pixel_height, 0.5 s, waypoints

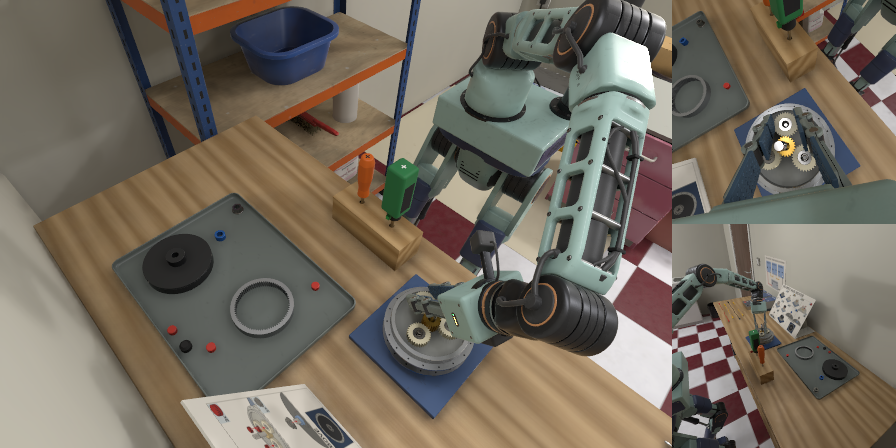R 164 592 342, -26 81 53, 89 -1 45, 33. Base. Camera 697, 2 77 64, 100 -2 0

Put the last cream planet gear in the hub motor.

R426297101500500500467 B500500500
